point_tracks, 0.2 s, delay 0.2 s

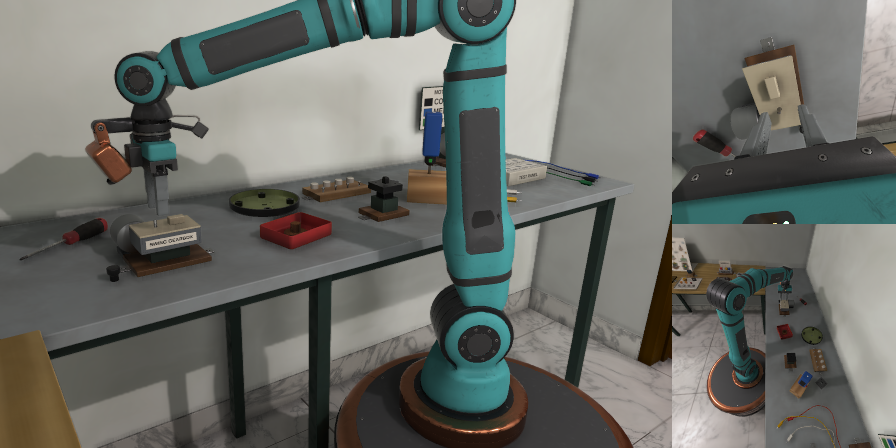R -323 -35 1017, -2 94 34, 56 29 -77, 39. Camera 435, 2 -94 -34
0: (151.1, 138.0, 0.976)
1: (152.0, 199.4, 1.039)
2: (162.3, 208.0, 0.994)

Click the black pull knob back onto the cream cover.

0: (102.3, 163.5, 0.919)
1: (106.4, 226.9, 0.982)
2: (115.1, 237.3, 0.936)
